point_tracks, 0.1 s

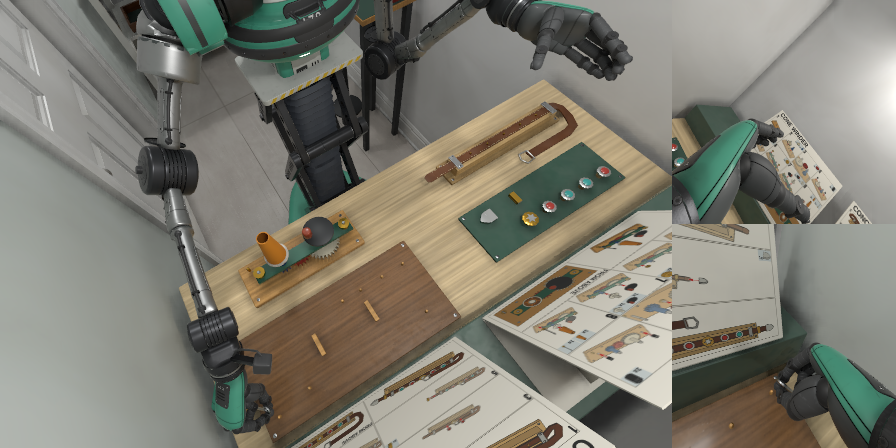R -131 356 620, 45 49 75, -33 87 -37, 0, tips 14 43 121, 21 48 122, 7 44 67, -10 40 60, -21 39 54. L 369 -247 493, -10 93 -36, -99 -5 15, 96, tips 15 12 123, 21 -106 124, 4 -106 125, -13 -107 122, -28 -104 102. Base. Camera 770, -9 -41 -91
0: (221.8, 405.0, 0.530)
1: (268.5, 403.5, 0.623)
2: (264.2, 414.8, 0.616)
3: (0.014, 0.043, 0.121)
4: (0.021, 0.048, 0.122)
5: (0.007, 0.044, 0.067)
6: (-0.010, 0.040, 0.060)
7: (-0.021, 0.039, 0.054)
10: (565.1, 6.4, 0.536)
11: (536.3, 61.6, 0.501)
12: (620.3, 59.4, 0.484)
13: (0.015, 0.012, 0.123)
14: (0.021, -0.106, 0.124)
15: (0.004, -0.106, 0.125)
16: (-0.013, -0.107, 0.122)
17: (-0.028, -0.104, 0.102)
base: (0.000, 0.000, 0.000)

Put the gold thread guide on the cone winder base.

0: (212.7, 377.2, 0.532)
1: (261.2, 379.2, 0.626)
2: (257.0, 390.2, 0.618)
3: (0.015, 0.038, 0.124)
4: (0.016, 0.054, 0.125)
5: (0.007, 0.044, 0.074)
6: (-0.010, 0.040, 0.066)
7: (-0.021, 0.039, 0.060)
10: (564.7, 6.1, 0.536)
11: (536.0, 61.3, 0.501)
12: (620.0, 59.0, 0.484)
